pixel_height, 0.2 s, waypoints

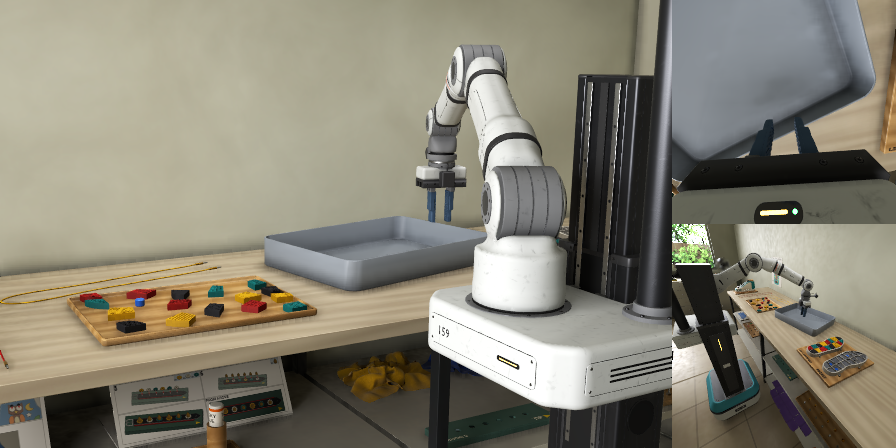R 252 365 2012, 0 100 0, 96 0 28, 30. Base. Camera 492, 0 19 98, 100 -1 0

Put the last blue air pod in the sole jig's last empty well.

R439216127500500500500 B523500501
